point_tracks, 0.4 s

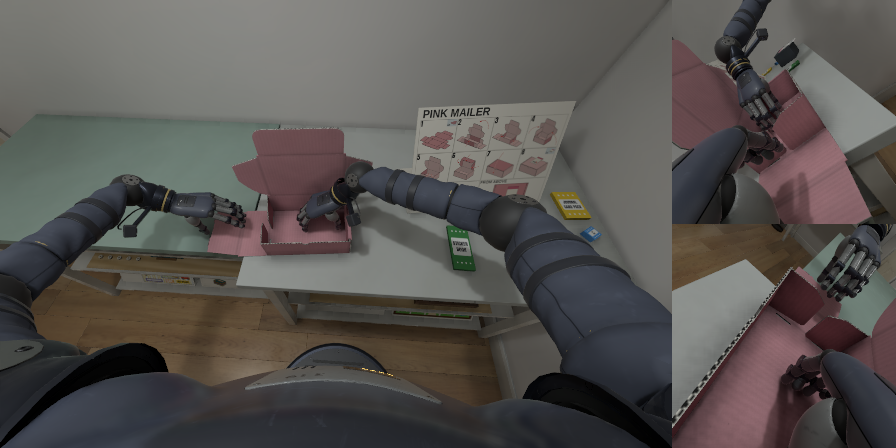R -43 9 751, 3 53 85, -100 2 2, 81, tips 15 -1 124, 21 94 125, 4 95 125, -12 95 122, -27 94 107. L -317 10 712, 32 50 81, -95 21 25, 96, tips 15 12 123, 21 -106 124, 4 -106 125, -13 -107 122, -28 -104 102. Base. Head 4 58. Camera 1458, 0 -53 -85
0: (317.0, 201.8, 0.649)
1: (337.5, 225.7, 0.750)
2: (303.5, 226.4, 0.752)
3: (0.015, -0.001, 0.124)
4: (0.021, 0.094, 0.125)
5: (0.004, 0.095, 0.125)
6: (-0.012, 0.095, 0.122)
7: (-0.027, 0.094, 0.107)
10: (188.4, 202.5, 0.615)
11: (205.2, 230.7, 0.726)
12: (239.7, 222.3, 0.697)
13: (0.015, 0.012, 0.123)
14: (0.021, -0.106, 0.124)
15: (0.004, -0.106, 0.125)
16: (-0.013, -0.107, 0.122)
17: (-0.028, -0.104, 0.102)
base: (0.000, 0.000, 0.000)
head: (0.063, 1.011)

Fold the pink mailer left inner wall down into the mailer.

0: (316.1, 204.0, 0.658)
1: (338.6, 227.3, 0.757)
2: (303.5, 228.6, 0.762)
5: (0.002, 0.105, 0.127)
7: (-0.028, 0.096, 0.106)
10: (190.4, 203.8, 0.623)
11: (211.2, 231.6, 0.735)
12: (243.0, 221.4, 0.697)
16: (-0.012, -0.107, 0.122)
17: (-0.029, -0.103, 0.103)
head: (0.060, 1.009)
